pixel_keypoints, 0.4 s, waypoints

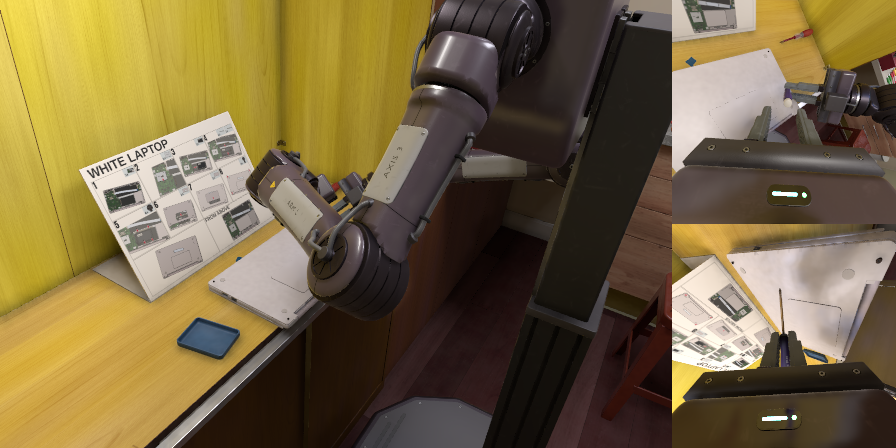R -20 -5 1202, -80 57 21, 52 82 -26, 12. L -45 -23 1083, 13 22 97, 85 -53 1, 36. Base. Camera 1501, 5 -84 -54

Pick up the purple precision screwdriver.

R530453490485491489490504490 L467459501489472501466493501 B500500500
